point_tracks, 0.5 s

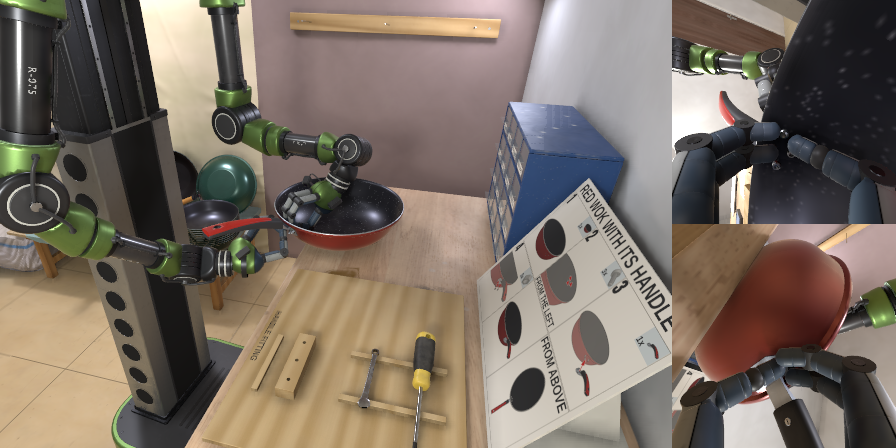R -124 5 1002, 73 -61 30, -67 -72 17, 0, tips 0 -8 130, 12 2 129, -12 8 131. L -113 1 996, -76 59 -27, 21 62 76, 7, tips 0 12 129, 12 -12 130, -12 -12 130. Base. Camera 1439, 2 -87 -49
0: (242.4, 257.1, 0.966)
1: (285.6, 228.1, 1.000)
2: (280.1, 222.0, 1.003)
3: (0.000, -0.008, 0.130)
4: (0.012, 0.002, 0.129)
5: (-0.012, 0.008, 0.131)
10: (325.9, 194.4, 1.029)
11: (288.6, 227.0, 1.007)
12: (285.2, 219.9, 0.986)
13: (0.000, 0.012, 0.129)
14: (0.012, -0.012, 0.130)
15: (-0.012, -0.012, 0.130)
base: (0.000, 0.000, 0.000)

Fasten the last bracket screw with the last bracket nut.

0: (242.5, 257.1, 0.966)
1: (285.7, 228.2, 1.000)
2: (280.2, 222.0, 1.003)
3: (0.000, 0.000, 0.125)
4: (0.012, 0.001, 0.128)
5: (-0.012, -0.001, 0.126)
10: (325.8, 194.3, 1.027)
11: (288.1, 226.1, 1.003)
12: (285.5, 220.8, 0.988)
13: (0.000, 0.008, 0.129)
14: (0.012, -0.007, 0.130)
15: (-0.012, -0.008, 0.130)
